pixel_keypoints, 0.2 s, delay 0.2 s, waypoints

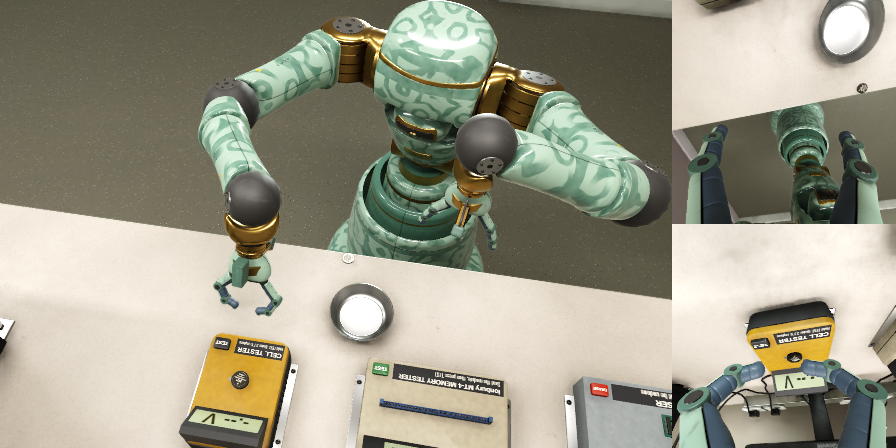R -120 120 752, -12 87 48, 96 23 -18, 24, tips 0 -19 84, 0 17 84. L 165 10 754, 0 57 82, -91 -35 24, 83, tips 0 50 96, 0 -49 97. Camera 1576, 0 -57 -82

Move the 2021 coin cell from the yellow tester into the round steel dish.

R406578488382693468417705468t500499500i500501500 L638425500
